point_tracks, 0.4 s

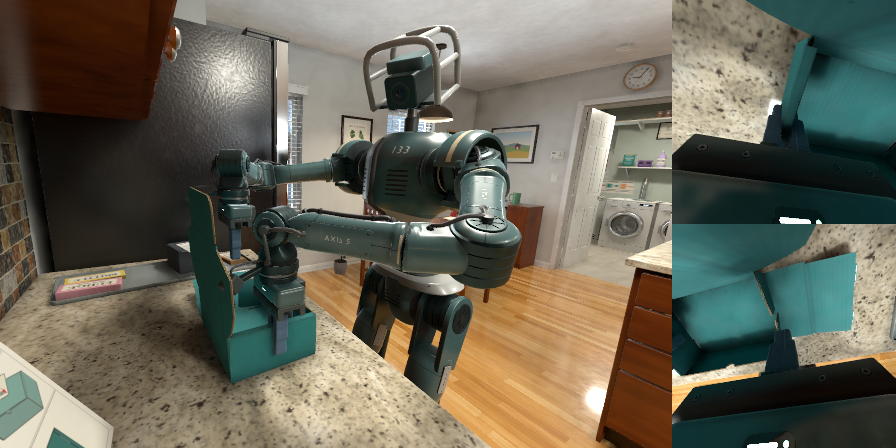R -237 70 715, -4 98 20, -55 -18 81, 0. L -101 208 527, -3 98 18, -56 -17 81, 8. Base. Camera 1266, 3 -98 -19
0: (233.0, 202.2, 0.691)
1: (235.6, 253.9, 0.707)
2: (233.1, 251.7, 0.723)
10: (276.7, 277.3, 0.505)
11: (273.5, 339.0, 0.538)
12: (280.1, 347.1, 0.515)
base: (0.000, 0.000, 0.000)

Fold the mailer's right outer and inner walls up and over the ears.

0: (228.8, 203.6, 0.719)
1: (233.9, 255.6, 0.718)
2: (227.1, 249.2, 0.766)
10: (276.9, 283.6, 0.507)
11: (275.6, 346.4, 0.536)
12: (280.3, 352.1, 0.519)
